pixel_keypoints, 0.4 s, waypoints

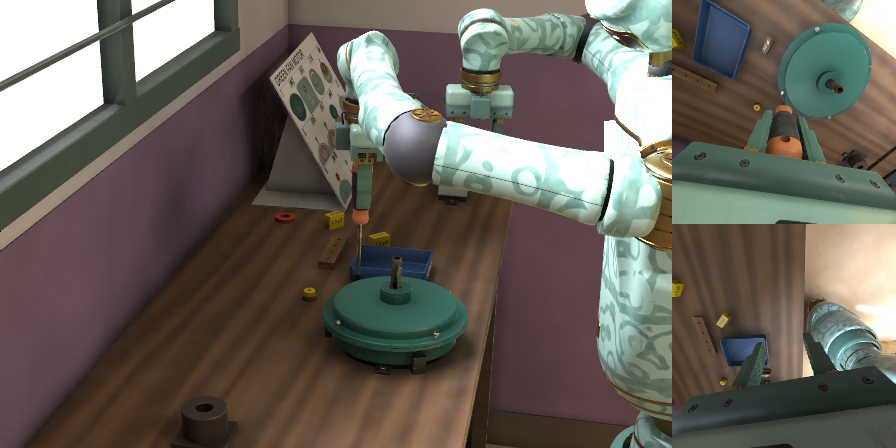R 243 -120 1951, -1 93 37, 100 3 -3, 52. L 41 -43 1715, -3 93 36, 4 36 -93, 32. Base. Camera 801, 1 -93 -37

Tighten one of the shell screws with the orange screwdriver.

R642296500 L528343501537460510514452493 B500500500
